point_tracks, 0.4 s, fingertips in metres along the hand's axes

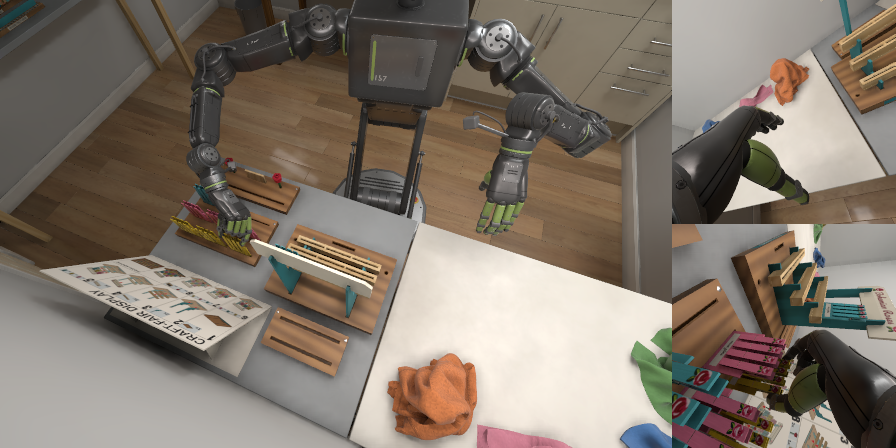R -287 38 860, -24 90 35, 92 33 -20, 32, tips 15 14 124, 15 78 125, 6 44 71, -10 40 62, -21 39 57. L 346 -39 731, 4 46 89, 21 -87 45, 96, tips 15 12 123, 21 -106 124, 4 -106 125, -13 -107 122, -28 -104 102. Base. Camera 876, -3 -47 -88
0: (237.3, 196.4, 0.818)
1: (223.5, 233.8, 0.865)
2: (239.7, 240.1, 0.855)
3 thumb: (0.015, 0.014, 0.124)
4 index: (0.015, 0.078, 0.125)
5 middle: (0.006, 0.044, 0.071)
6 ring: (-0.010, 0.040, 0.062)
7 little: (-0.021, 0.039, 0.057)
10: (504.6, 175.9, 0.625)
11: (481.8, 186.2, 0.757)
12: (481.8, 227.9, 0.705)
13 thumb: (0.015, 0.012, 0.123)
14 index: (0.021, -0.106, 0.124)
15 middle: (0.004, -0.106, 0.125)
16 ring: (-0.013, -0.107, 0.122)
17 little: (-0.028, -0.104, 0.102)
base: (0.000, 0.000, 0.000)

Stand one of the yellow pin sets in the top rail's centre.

0: (236.9, 195.1, 0.814)
1: (225.4, 233.6, 0.860)
2: (236.9, 238.1, 0.852)
3 thumb: (0.015, 0.028, 0.122)
4 index: (0.016, 0.065, 0.123)
5 middle: (0.006, 0.044, 0.065)
6 ring: (-0.010, 0.041, 0.058)
7 little: (-0.021, 0.040, 0.054)
10: (504.8, 175.8, 0.625)
11: (481.8, 186.1, 0.757)
12: (481.8, 227.8, 0.705)
